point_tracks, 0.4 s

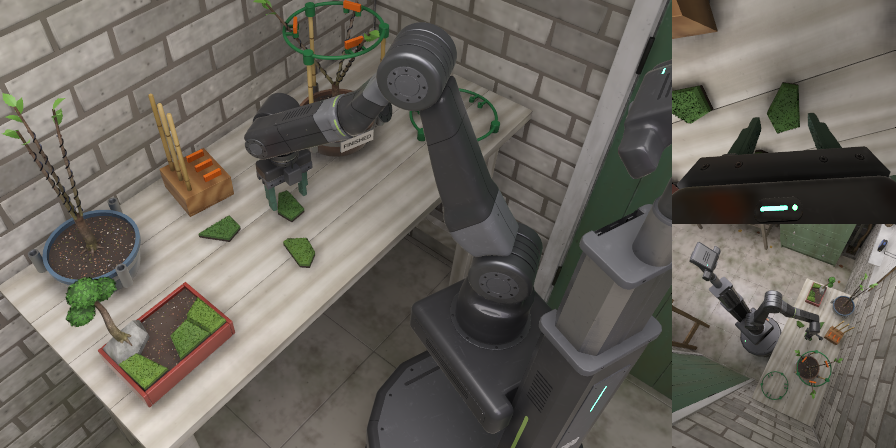R -106 -60 1405, 3 66 75, 82 -44 36, 66. Base. Camera 1062, -2 -66 -75
0: (282.2, 155.7, 1.315)
1: (270.2, 204.3, 1.389)
2: (303.2, 187.7, 1.420)
base: (0.000, 0.000, 0.000)

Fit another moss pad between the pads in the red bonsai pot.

0: (282.8, 162.5, 1.328)
1: (271.1, 209.9, 1.403)
2: (302.7, 193.9, 1.433)
